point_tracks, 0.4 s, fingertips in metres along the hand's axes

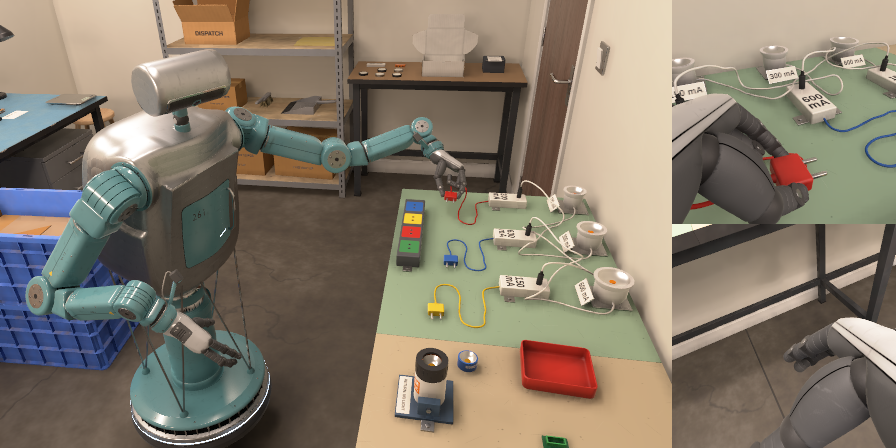R -264 269 1237, 47 28 84, 60 59 -54, 96, tips 15 -12 123, 21 106 124, 4 106 125. L 333 -89 1570, -15 98 -16, -96 -10 24, 13, tips 15 -32 122, 14 -75 125, 6 -45 63. Base. Camera 1591, -3 -87 -50
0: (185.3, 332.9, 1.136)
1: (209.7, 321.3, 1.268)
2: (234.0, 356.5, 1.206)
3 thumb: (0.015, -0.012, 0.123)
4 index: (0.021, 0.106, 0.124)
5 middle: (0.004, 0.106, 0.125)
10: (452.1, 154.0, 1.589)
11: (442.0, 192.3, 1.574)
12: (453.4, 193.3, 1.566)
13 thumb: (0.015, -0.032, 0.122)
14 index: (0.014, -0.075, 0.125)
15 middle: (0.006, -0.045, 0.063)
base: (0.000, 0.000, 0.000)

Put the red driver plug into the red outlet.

0: (185.4, 333.0, 1.136)
1: (209.8, 321.3, 1.268)
2: (234.1, 356.6, 1.206)
10: (453.3, 146.9, 1.531)
11: (441.0, 187.0, 1.546)
12: (447.6, 188.3, 1.538)
13 thumb: (0.022, -0.076, 0.095)
14 index: (0.026, -0.016, 0.092)
